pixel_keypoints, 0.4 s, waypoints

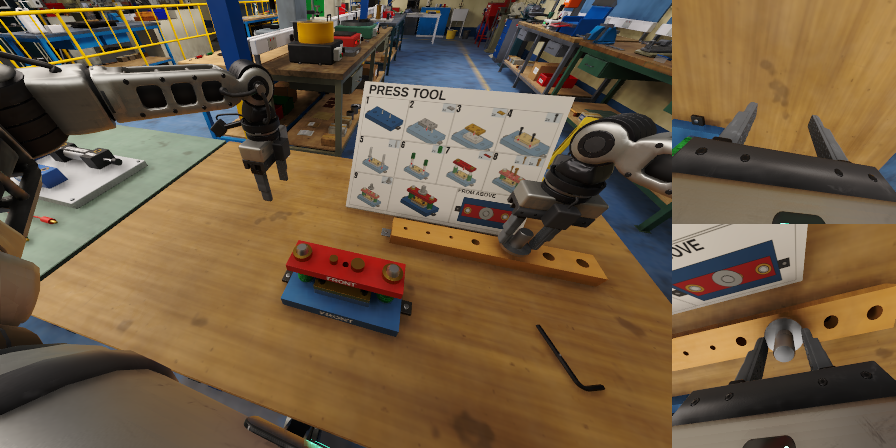R 373 31 454, 0 70 72, 96 20 -19, 48. L -142 -92 528, 0 70 72, 28 -69 67, 72. Base. Head 19 46. Camera 408, 0 -70 -72

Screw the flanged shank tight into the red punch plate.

R724451501674519493689524509 L427366499447425500430458501 B500500500 E500500
